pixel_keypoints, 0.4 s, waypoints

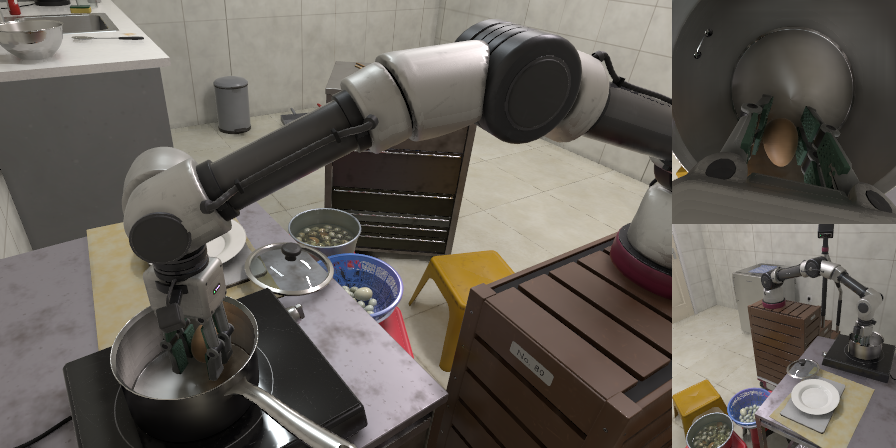R -183 177 629, 2 87 49, -97 -10 21, 40. Camera 597, 3 -84 -54

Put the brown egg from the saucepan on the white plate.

R334477408371610414332599416
